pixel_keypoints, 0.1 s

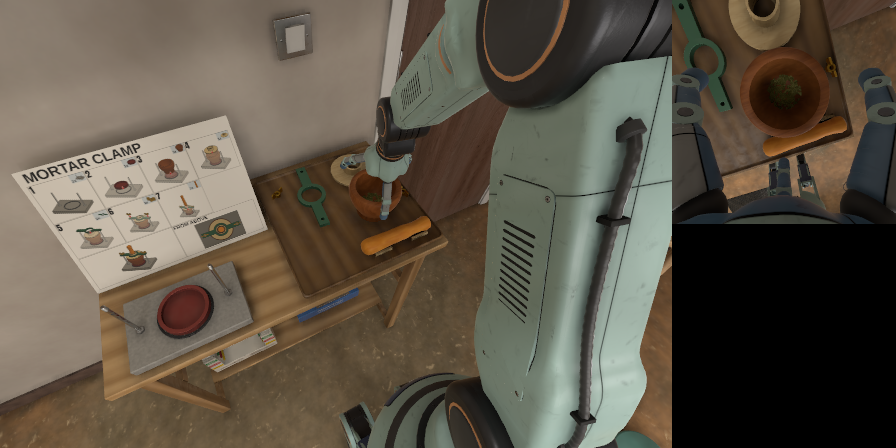R 102 -105 761, -3 28 96, 91 41 -9, 142, tips 0 -91 141, 78 45 142, -78 45 142. Base. Camera 706, 0 -58 -82

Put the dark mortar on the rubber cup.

R550399504511415503572454503t500500500i500500500m500500500 B500500500
